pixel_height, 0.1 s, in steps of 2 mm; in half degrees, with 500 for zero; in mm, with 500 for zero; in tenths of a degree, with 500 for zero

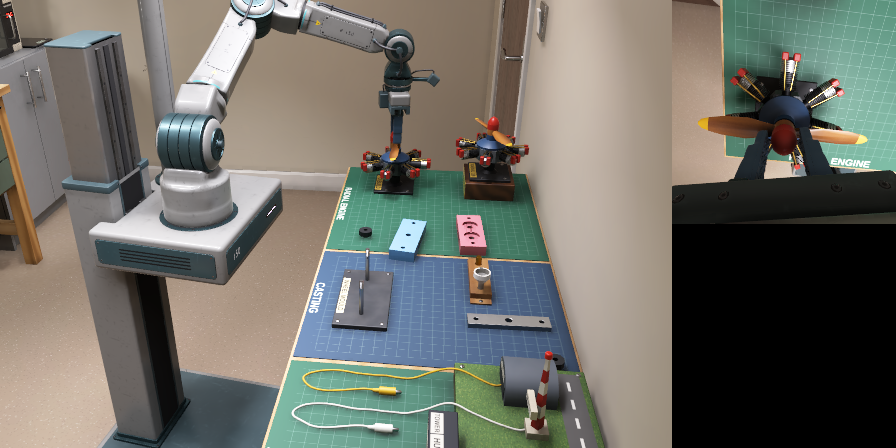R 142 589 1594, -1 100 0, 6 0 -100, 33. Base. Camera 1530, -1 47 89, 100 1 0

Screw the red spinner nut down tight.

R395135470500500500508 B500500500
